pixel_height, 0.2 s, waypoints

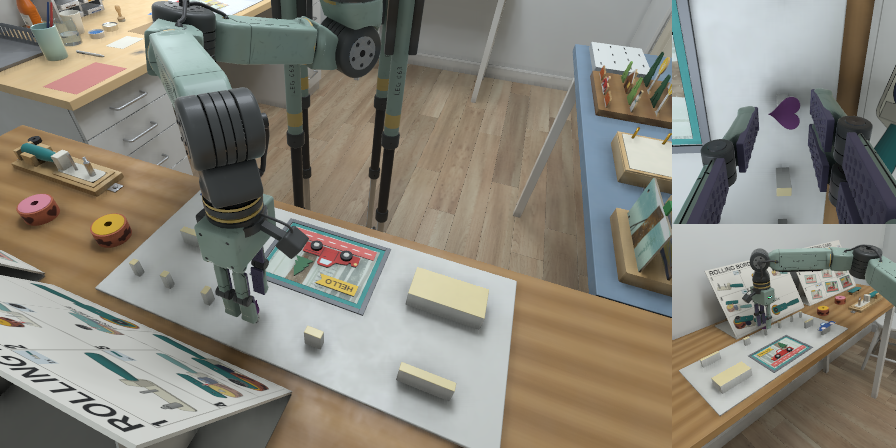R -109 437 312, -1 100 -6, -39 -6 -92, 36. Base. Camera 496, 1 69 72, 100 -2 0

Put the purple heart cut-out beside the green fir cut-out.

R250299050506500499500 B500500500
